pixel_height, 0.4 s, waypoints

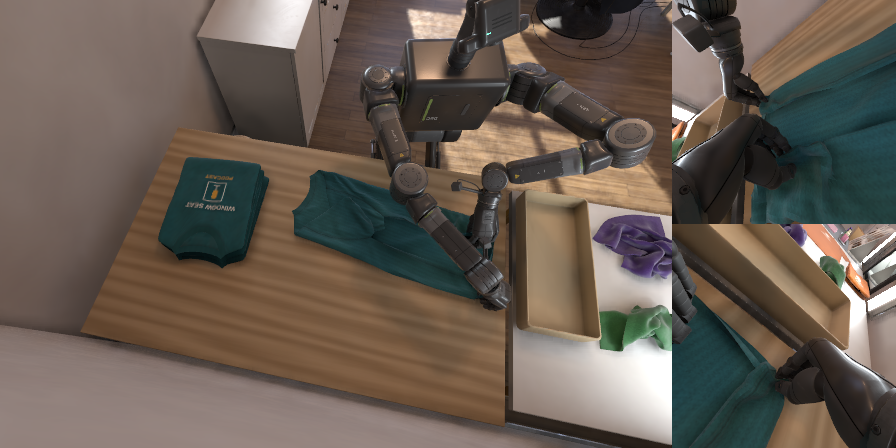R 436 1050 229, -14 99 2, 98 14 -17, 0, tips 14 40 124, 22 51 126, 3 49 127, -13 47 121, -27 49 109. L 421 1041 412, 0 100 0, 3 0 100, 16, tips 15 -29 124, 21 -58 125, 4 -63 125, -13 -61 122, -27 -64 109. Base. Camera 1070, -1 92 40, 100 1 0

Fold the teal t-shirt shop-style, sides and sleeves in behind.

R482292020t506536480i497479490m502487493r500500500l500500500 L469235029500500500485t500493500i500508500m500508500r500510500l500507500 B500500500
